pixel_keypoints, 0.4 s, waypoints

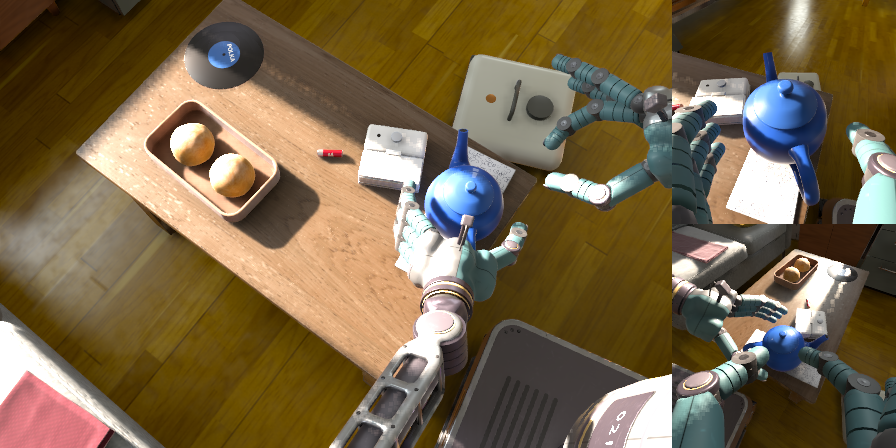R 378 -108 1028, -76 14 63, 10 -94 32, 45, tips 0 -38 232, 37 164 206, 0 35 235, -37 164 206. L 244 -10 1196, 25 -54 80, 96 24 -14, 198, tips 0 113 232, 37 -112 235, 0 -113 235, -37 -111 234. Camera 1727, -5 -35 -93

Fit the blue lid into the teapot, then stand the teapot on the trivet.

R798380500722431499722375501t500500500i500500500m500501500r500500500 L614574423682538427562492431t500502500i500500500m500502500r500500500
